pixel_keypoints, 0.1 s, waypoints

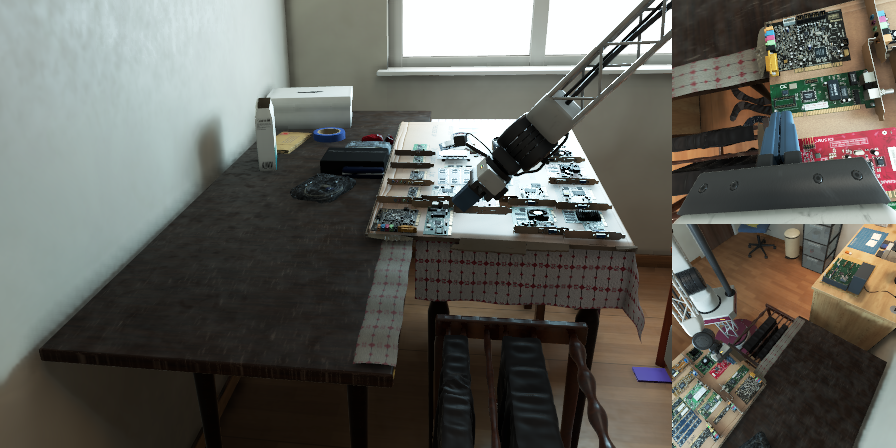R 276 -48 1382, -64 65 41, 18 -39 90, 0. Camera 595, -4 -92 -39

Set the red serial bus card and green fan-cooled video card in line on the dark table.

R646413486606471486606466487
